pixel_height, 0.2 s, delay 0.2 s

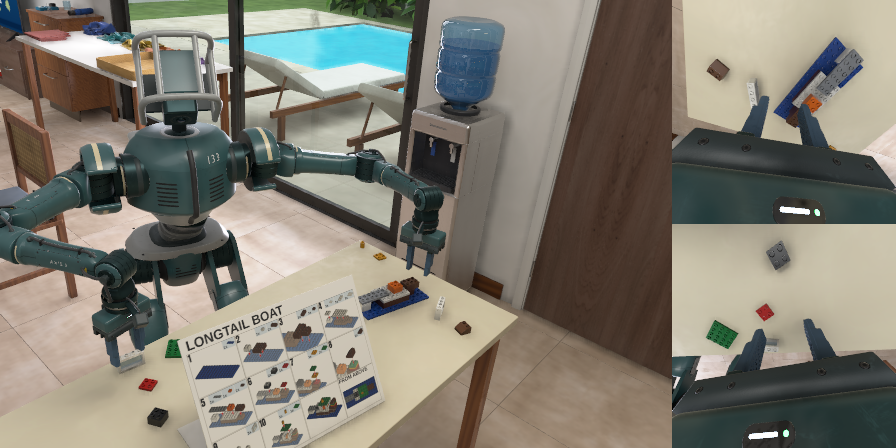R -394 831 965, 0 100 1, -54 0 -84, 54. L 271 814 1339, 0 100 1, -84 -1 55, 41. Base. Camera 967, 3 46 89, 100 -6 0

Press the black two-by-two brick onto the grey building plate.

R150391072500472500500 L417267156500498500500
